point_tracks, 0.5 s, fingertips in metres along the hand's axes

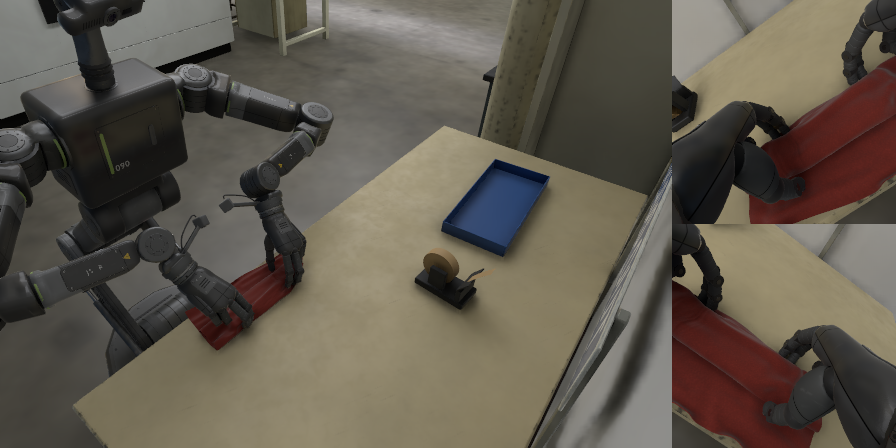R -222 192 973, 16 68 71, 85 27 -45, 60, tips 15 12 124, 24 86 125, 6 86 125, -10 40 66, -21 39 60. L -129 116 1063, -8 87 49, -68 -41 61, 57, tips 15 -12 125, 24 -85 125, 6 -85 125, -10 -40 66, -21 -39 59. Base. Camera 1592, 0 -76 -64
0: (212.1, 278.9, 0.888)
1: (218.0, 305.8, 0.991)
2: (245.8, 319.0, 0.955)
3 thumb: (0.015, 0.012, 0.124)
4 index: (0.024, 0.086, 0.125)
5 middle: (0.006, 0.086, 0.125)
6 ring: (-0.010, 0.040, 0.066)
7 little: (-0.021, 0.039, 0.060)
10: (280.8, 228.3, 1.004)
11: (270.1, 264.6, 1.087)
12: (290.2, 280.2, 1.040)
13 thumb: (0.015, -0.012, 0.125)
14 index: (0.024, -0.085, 0.125)
15 middle: (0.006, -0.085, 0.125)
16 ring: (-0.010, -0.040, 0.066)
17 little: (-0.021, -0.039, 0.059)
base: (0.000, 0.000, 0.000)

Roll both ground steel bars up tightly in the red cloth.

0: (206.4, 276.0, 0.899)
1: (211.5, 302.3, 1.004)
2: (241.2, 316.3, 0.965)
3 thumb: (0.015, 0.004, 0.124)
4 index: (0.024, 0.085, 0.126)
6 ring: (-0.010, 0.040, 0.065)
7 little: (-0.022, 0.039, 0.059)
10: (275.3, 225.9, 1.015)
11: (264.5, 261.4, 1.100)
12: (285.6, 278.0, 1.049)
13 thumb: (0.015, -0.006, 0.125)
14 index: (0.023, -0.082, 0.125)
